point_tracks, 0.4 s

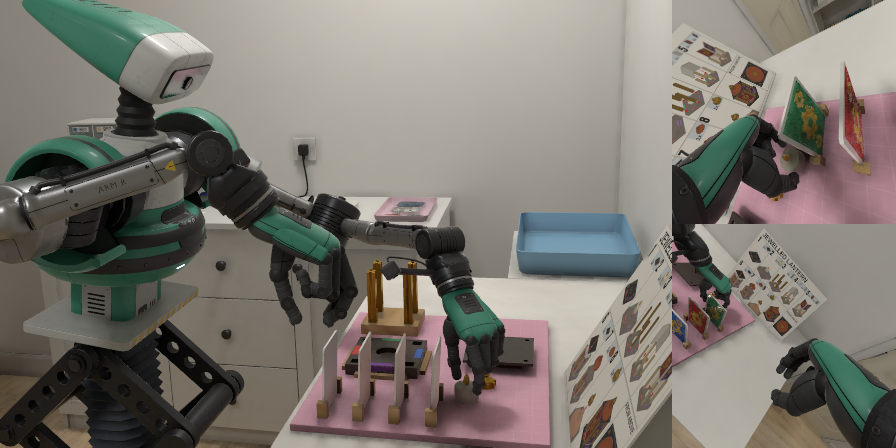R -27 104 936, 4 97 24, 100 -4 0, 24, tips 15 27 124, 23 66 125, 6 66 125, -10 40 66, -22 39 60. L 205 243 1247, 4 97 24, -39 -21 89, 27, tips 15 -17 124, 15 -75 125, 7 -44 75, -10 -40 66, -22 -39 59. Base. Camera 585, -4 -97 -24
0: (306.6, 212.1, 0.907)
1: (292.9, 312.5, 0.936)
2: (330.2, 310.9, 0.936)
3: (0.015, 0.027, 0.124)
4: (0.023, 0.066, 0.125)
5: (0.006, 0.066, 0.125)
6: (-0.010, 0.040, 0.066)
7: (-0.022, 0.039, 0.060)
10: (465.9, 306.0, 1.218)
11: (457.8, 372.7, 1.269)
12: (474.2, 384.3, 1.226)
13: (0.015, -0.017, 0.124)
14: (0.015, -0.075, 0.125)
15: (0.007, -0.044, 0.075)
16: (-0.010, -0.040, 0.066)
17: (-0.022, -0.039, 0.059)
base: (0.000, 0.000, 0.000)

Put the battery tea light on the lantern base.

0: (306.5, 212.1, 0.907)
1: (292.6, 312.6, 0.936)
2: (330.3, 311.0, 0.936)
4: (0.024, 0.067, 0.125)
6: (-0.010, 0.040, 0.067)
7: (-0.021, 0.039, 0.060)
10: (466.3, 310.1, 1.219)
11: (459.5, 377.7, 1.266)
12: (472.9, 387.4, 1.231)
13: (0.015, -0.023, 0.124)
14: (0.015, -0.070, 0.125)
16: (-0.010, -0.041, 0.066)
17: (-0.021, -0.039, 0.059)
